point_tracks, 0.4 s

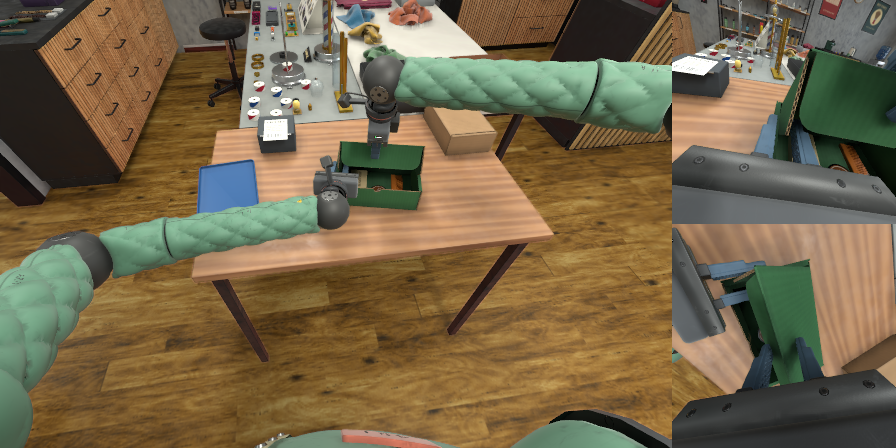R 103 -197 809, 3 42 91, 12 -90 42, 34. L 12 -161 874, 12 -62 77, 99 8 -8, 20. Head -5 50. Camera 667, 0 -64 -77
0: (379.2, 112.4, 0.701)
1: (374.1, 155.3, 0.798)
2: (375.4, 138.7, 0.821)
10: (334.0, 188.6, 0.782)
11: (346.3, 166.0, 0.873)
12: (332.0, 165.0, 0.876)
head: (-0.079, 0.872)

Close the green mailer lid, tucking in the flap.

0: (379.2, 112.8, 0.703)
1: (374.0, 155.1, 0.801)
2: (375.3, 139.6, 0.822)
10: (330.9, 195.8, 0.728)
11: (344.4, 174.5, 0.825)
12: (329.3, 173.2, 0.828)
